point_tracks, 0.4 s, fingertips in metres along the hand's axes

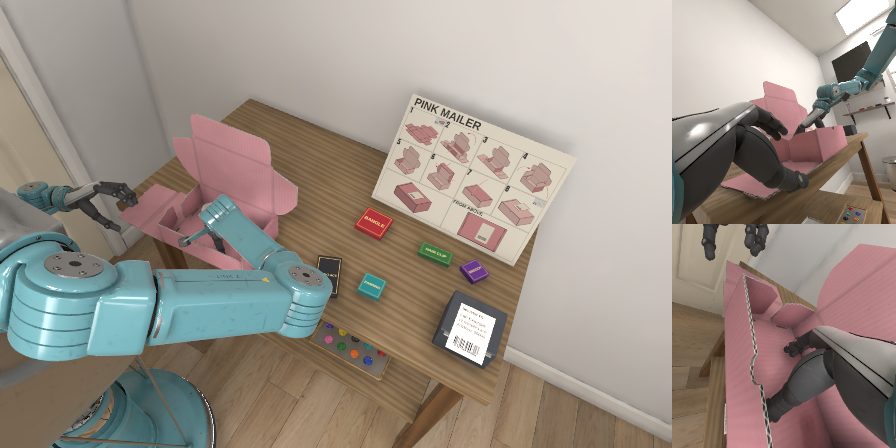R -298 30 1025, -8 62 78, -37 -75 55, 96, tips 15 -11 123, 21 104 125, 5 107 125. L -525 -24 1004, 80 57 19, -60 74 31, 67, tips 15 -6 125, 21 -88 126, 4 -88 125. Base. Camera 841, 8 -64 -76
0: (208.9, 203.6, 0.931)
1: (221.6, 253.0, 0.993)
2: (211.8, 217.7, 1.057)
3 thumb: (0.015, -0.011, 0.123)
4 index: (0.021, 0.104, 0.125)
5 middle: (0.005, 0.107, 0.125)
10: (76.9, 184.7, 0.981)
11: (114.1, 226.4, 1.018)
12: (129.6, 200.0, 0.991)
13 thumb: (0.015, -0.006, 0.125)
14 index: (0.021, -0.088, 0.126)
15 middle: (0.004, -0.088, 0.125)
base: (0.000, 0.000, 0.000)

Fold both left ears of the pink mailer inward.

0: (208.9, 206.5, 0.937)
1: (221.5, 256.2, 0.996)
2: (211.6, 221.8, 1.062)
3 thumb: (0.015, -0.013, 0.123)
4 index: (0.021, 0.106, 0.125)
5 middle: (0.007, 0.102, 0.127)
10: (82.2, 168.9, 0.967)
11: (117.5, 212.0, 1.026)
12: (133.3, 193.0, 0.982)
14 index: (0.021, -0.088, 0.125)
15 middle: (0.005, -0.088, 0.125)
